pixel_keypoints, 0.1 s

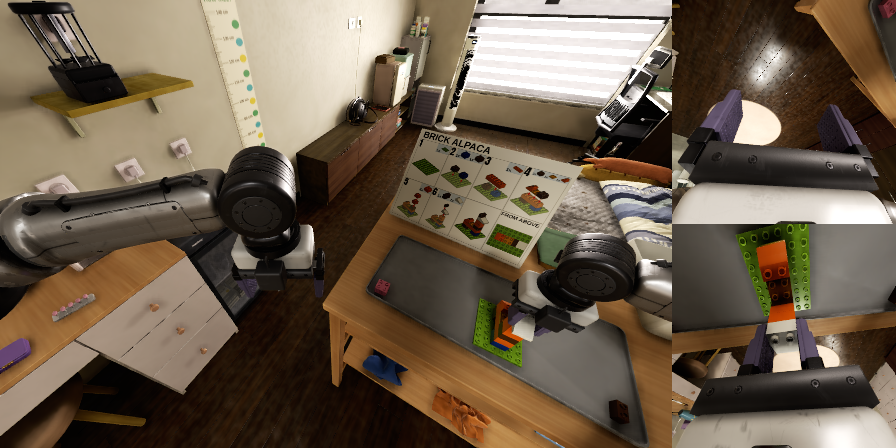R 367 184 454, 0 72 70, 87 35 -36, 30. L -79 91 365, 0 72 69, 100 0 0, 94. Base. Camera 571, 0 -72 -69

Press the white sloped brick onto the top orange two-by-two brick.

R725598517674638509696653519 L434506499
